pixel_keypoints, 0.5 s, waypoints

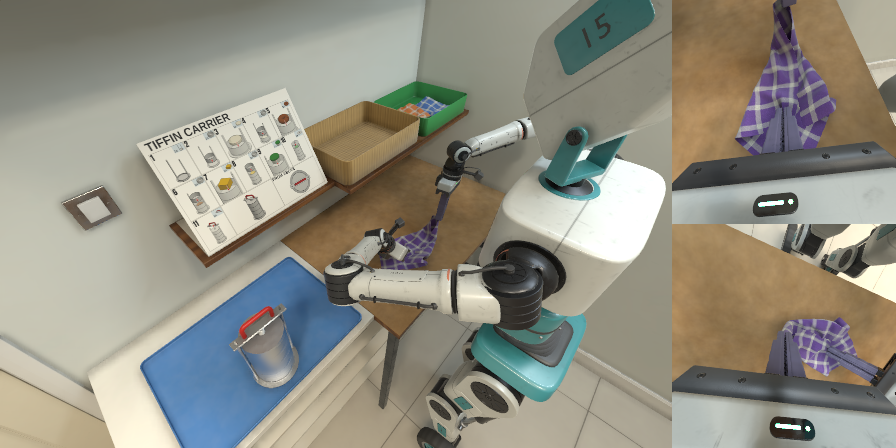R 394 -29 1170, -5 81 58, -57 45 -68, 2. L 250 104 1156, 50 22 84, 70 46 -54, 3. Base. Camera 900, -5 -73 -69

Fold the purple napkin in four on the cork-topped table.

R610446500603484504600490497 L554533500566542503564539498 B499500500
